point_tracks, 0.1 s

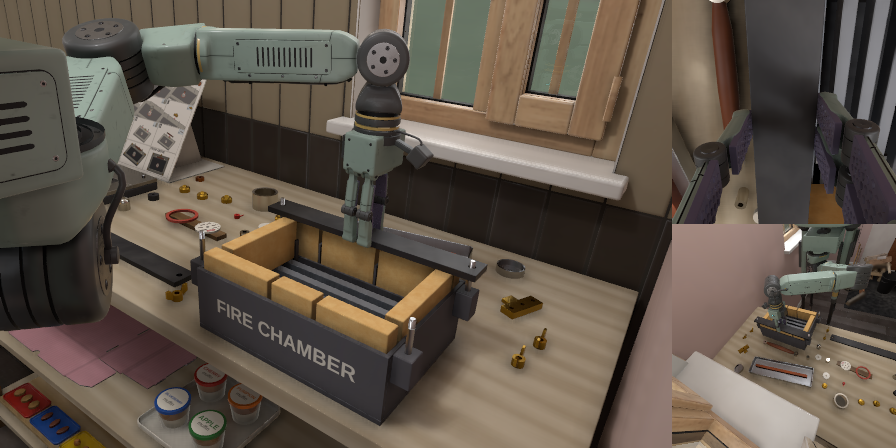R 48 4 780, -6 91 41, -57 30 -76, 44. Base. Camera 463, 6 -91 -41
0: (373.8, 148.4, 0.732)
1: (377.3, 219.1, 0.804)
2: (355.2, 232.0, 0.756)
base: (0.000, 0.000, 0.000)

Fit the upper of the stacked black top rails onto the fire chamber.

0: (373.8, 147.1, 0.730)
1: (375.7, 218.9, 0.800)
2: (356.8, 229.8, 0.759)
